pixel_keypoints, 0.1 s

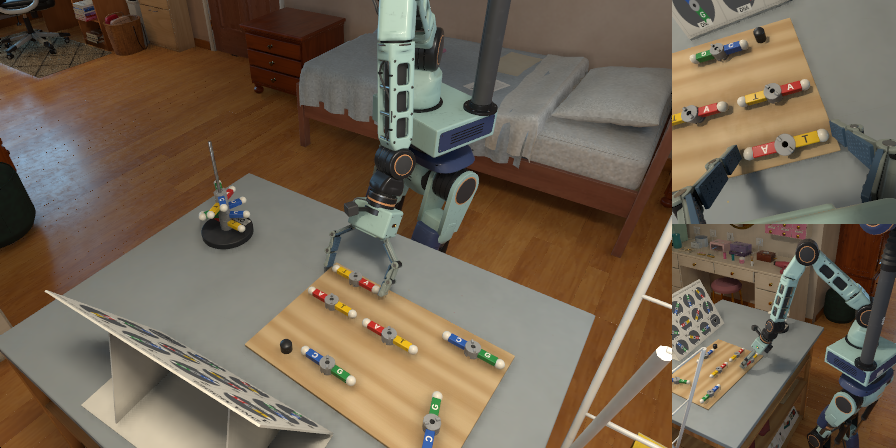R 40 126 1089, -30 92 25, -79 -38 49, 138. Base. Camera 1641, -2 -78 -63

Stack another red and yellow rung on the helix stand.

R533509500541602506494564494 B500500500
